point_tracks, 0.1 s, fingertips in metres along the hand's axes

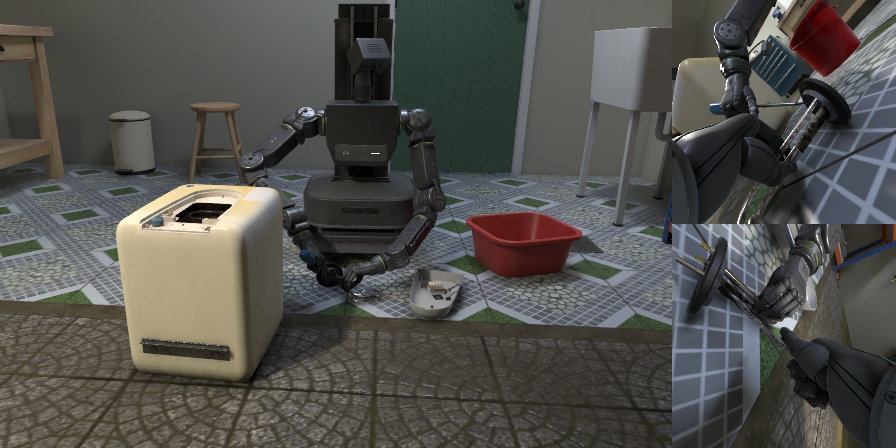R -77 172 1671, -21 97 -11, 97 19 -16, 0, tips 52 82 65, 19 39 47, 5 26 53, -9 23 52, -24 35 62. L 33 210 1752, -49 86 10, 84 44 33, 0, tips 14 -32 103, 17 -47 105, 4 -42 104, -10 -39 102, -23 -45 91. Base. Camera 779, 0 -95 -31
0: (318.6, 240.5, 1.684)
1: (307.3, 277.2, 1.672)
2: (313.5, 278.5, 1.669)
3 thumb: (0.052, 0.082, 0.065)
4 index: (0.019, 0.039, 0.047)
5 middle: (0.005, 0.026, 0.053)
6 ring: (-0.009, 0.023, 0.052)
7 little: (-0.024, 0.035, 0.062)
10: (363.2, 255.6, 1.740)
11: (347.5, 288.2, 1.755)
12: (342.5, 285.8, 1.749)
13 thumb: (0.014, -0.032, 0.103)
14 index: (0.017, -0.047, 0.105)
15 middle: (0.004, -0.042, 0.104)
16 ring: (-0.010, -0.039, 0.102)
17 little: (-0.023, -0.045, 0.091)
base: (0.000, 0.000, 0.000)

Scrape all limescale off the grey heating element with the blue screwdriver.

0: (316.7, 243.8, 1.677)
1: (305.4, 280.7, 1.666)
2: (311.6, 282.1, 1.663)
3 thumb: (0.054, 0.081, 0.067)
4 index: (0.019, 0.041, 0.046)
5 middle: (0.004, 0.028, 0.049)
6 ring: (-0.010, 0.025, 0.048)
7 little: (-0.024, 0.035, 0.059)
10: (363.5, 257.1, 1.744)
11: (347.8, 289.6, 1.759)
12: (342.7, 287.1, 1.752)
13 thumb: (0.013, -0.068, 0.082)
14 index: (0.015, -0.022, 0.091)
15 middle: (0.005, -0.024, 0.091)
16 ring: (-0.009, -0.034, 0.100)
17 little: (-0.021, -0.042, 0.091)
